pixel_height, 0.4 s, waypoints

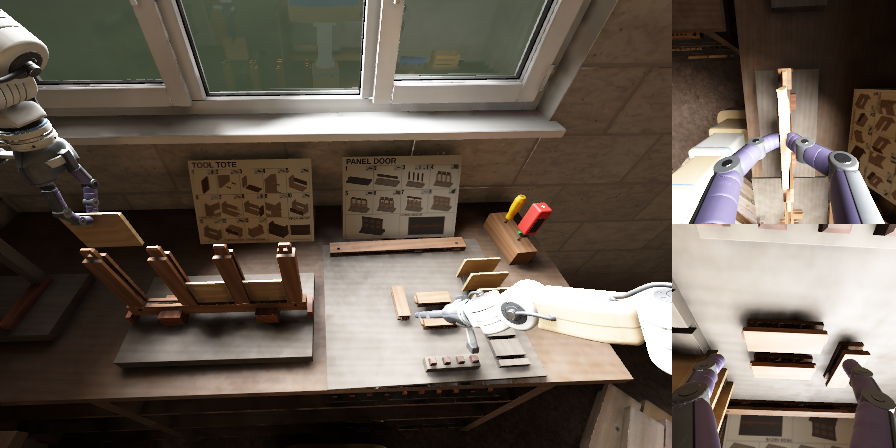R 301 737 366, -3 90 43, -100 0 -6, 126, tips 0 -73 146, 0 72 147. L -464 371 383, -5 100 -4, -5 3 100, 1, tips 0 8 145, 0 -9 146. Base. Head 0 46. Camera 810, 0 72 69, 100 0 0

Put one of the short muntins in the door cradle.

R441319033500501500500t500500500i500501500 L098223410499500500499t500470481i500544465 B500500500
